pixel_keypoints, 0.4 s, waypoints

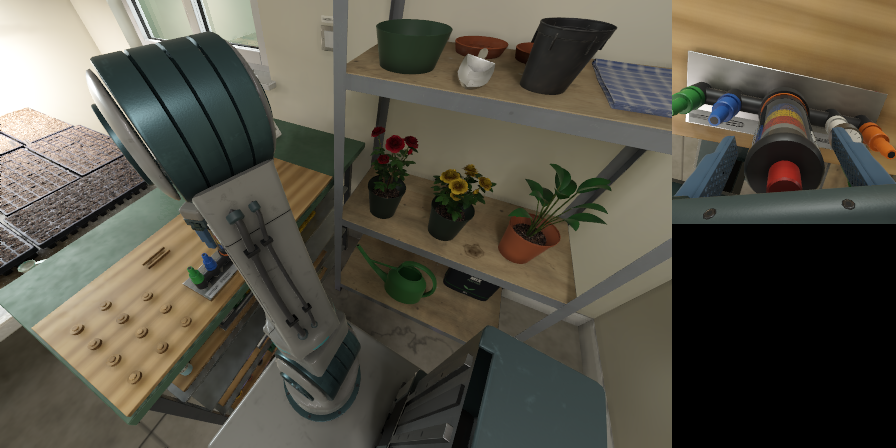R -296 14 645, 1 67 75, 18 -73 66, 85. Base. Camera 1459, 0 -67 -75

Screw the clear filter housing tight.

R362441466370521469391475472 B500500500
